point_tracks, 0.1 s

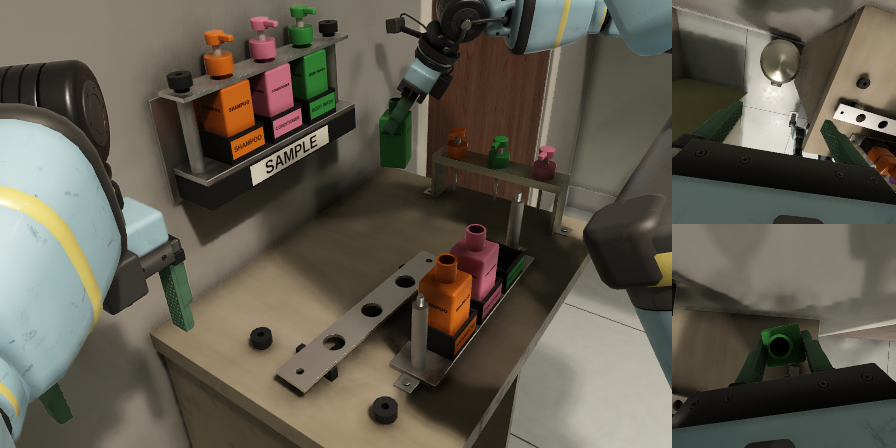R 105 -182 972, -41 66 63, 35 -53 77, 47. L -176 110 462, 6 84 54, 61 -46 65, 110. Base. Camera 1309, -6 -84 -54
0: (430.3, 60.7, 0.896)
1: (389.6, 126.1, 0.946)
2: (399.8, 111.5, 0.998)
10: (79.3, 235.5, 0.398)
11: (184.4, 311.7, 0.504)
12: (49.4, 408.1, 0.420)
base: (0.000, 0.000, 0.000)

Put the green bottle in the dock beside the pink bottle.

0: (441.4, 41.5, 0.855)
1: (402.6, 113.8, 0.899)
2: (406.8, 99.3, 0.950)
10: (79.3, 235.7, 0.397)
11: (184.4, 311.9, 0.504)
12: (49.4, 408.3, 0.419)
